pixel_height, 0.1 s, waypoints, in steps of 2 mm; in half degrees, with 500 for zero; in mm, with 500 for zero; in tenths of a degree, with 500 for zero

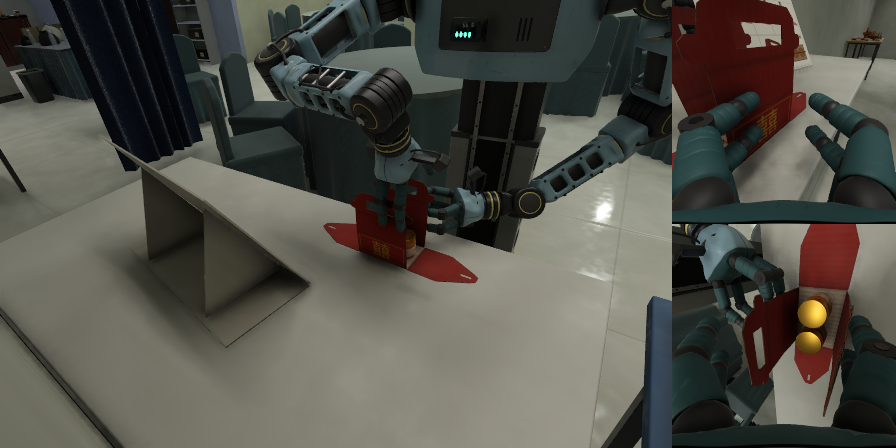R 107 352 600, 25 90 35, -53 43 -73, 112, tips 18 -66 131, 19 67 131, -19 66 131, -19 -66 131. L 144 436 670, -100 2 2, 2 0 100, 44, tips 18 30 131, 19 -30 131, -19 -30 131, -19 30 131. Base. Camera 1277, -4 56 82, 100 7 0

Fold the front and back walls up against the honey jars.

R406199455479500515500t500500500i500500500m500500500r500501500 L416210421500501500501t500500500i500499500m500499501r500500500 B500500500
